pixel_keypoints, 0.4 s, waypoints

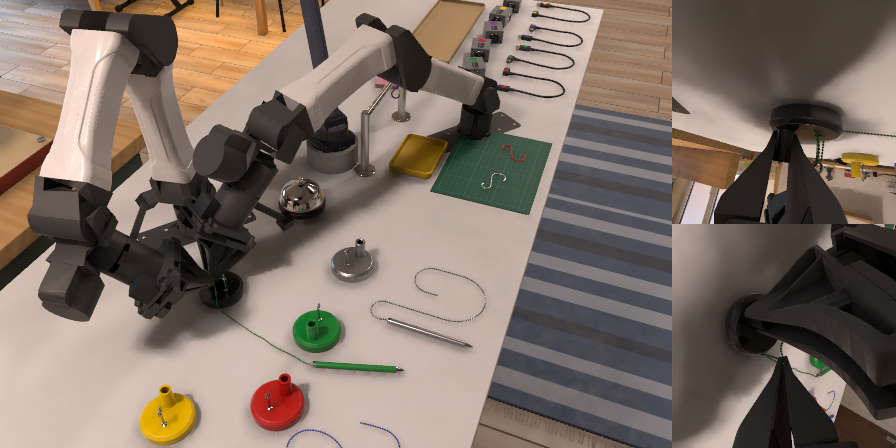R -189 80 912, 71 47 52, 67 -67 -32, 2. L -188 75 965, -56 81 18, 56 53 -63, 16. Camera 714, -3 -75 -66

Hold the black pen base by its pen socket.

R301524502369585501376574503 L420477500382578503374564497
